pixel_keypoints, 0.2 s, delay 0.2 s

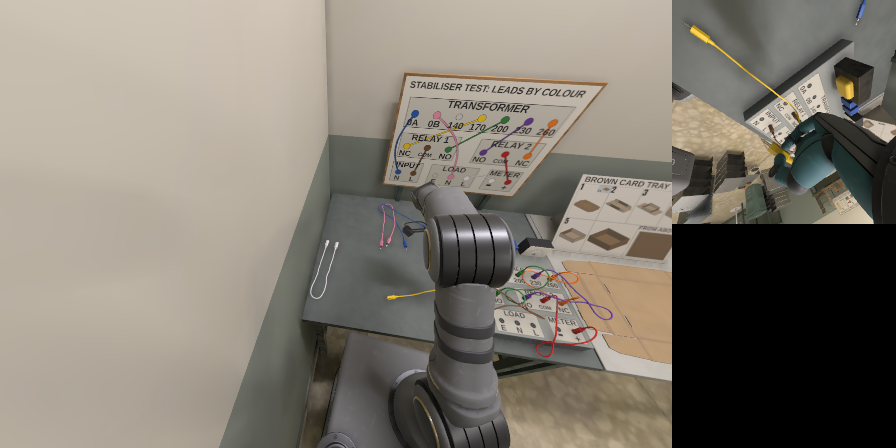R 320 125 602, 23 92 -32, 54 15 83, 1, tips 15 30 90, 15 50 91, 5 38 53. Base. Camera 765, 0 -64 -77

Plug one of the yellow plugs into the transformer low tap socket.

R620513519636574561638572545t501512494i503488493m500500500 B500500500
